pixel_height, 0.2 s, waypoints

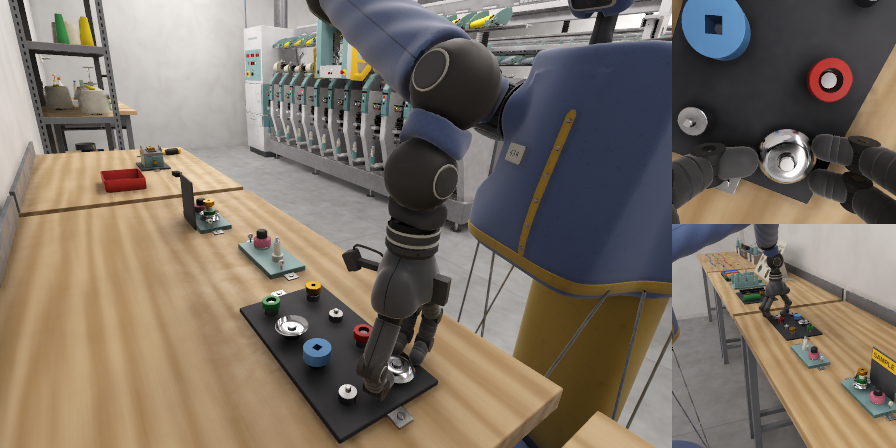R 95 350 386, 0 100 0, 57 0 82, 40, tips 0 -32 159, 15 31 160, -15 31 160. Camera 365, 2 36 93, 100 -5 0

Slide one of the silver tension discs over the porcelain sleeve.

R395369015500500500495t500504499i500497499m500497499
